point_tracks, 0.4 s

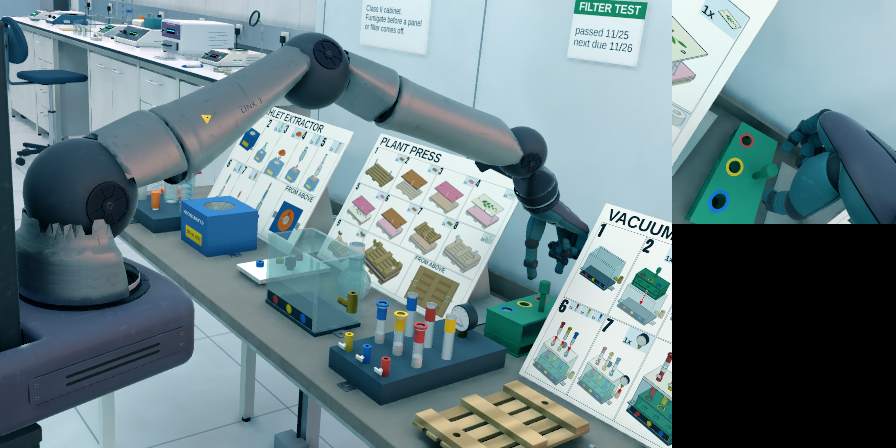R 349 74 1286, -7 95 29, 84 -10 53, 31, tips 15 15 124, 15 78 125, 6 44 74, -10 40 67, -21 39 60. Base. Camera 1340, 7 -95 -29
0: (556.1, 198.1, 1.251)
1: (534.6, 269.8, 1.272)
2: (555.9, 265.7, 1.299)
3: (0.015, 0.015, 0.124)
4: (0.015, 0.078, 0.125)
5: (0.006, 0.044, 0.074)
6: (-0.010, 0.040, 0.067)
7: (-0.021, 0.039, 0.060)
base: (0.000, 0.000, 0.000)

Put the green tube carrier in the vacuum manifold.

0: (556.2, 201.5, 1.253)
1: (536.2, 272.7, 1.276)
2: (554.6, 269.1, 1.300)
3: (0.015, 0.020, 0.124)
4: (0.015, 0.073, 0.125)
